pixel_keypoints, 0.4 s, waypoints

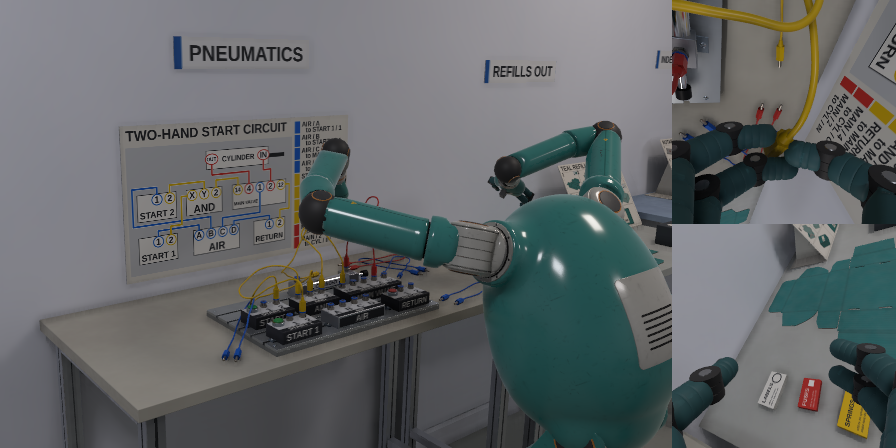R 523 -88 2168, 26 25 93, 82 46 -35, 71, tips 0 -45 144, 12 43 145, -12 43 145. L -12 -19 1987, -5 68 73, -72 -53 45, 0, tips 0 9 129, 12 -13 131, -12 3 129. Base. Camera 1489, 2 -97 -24

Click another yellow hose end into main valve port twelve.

R671438500658444501687466499t500500500i500500500m500500500 L528418479510461478513469477t500491494i500511495m500504497 B500500500
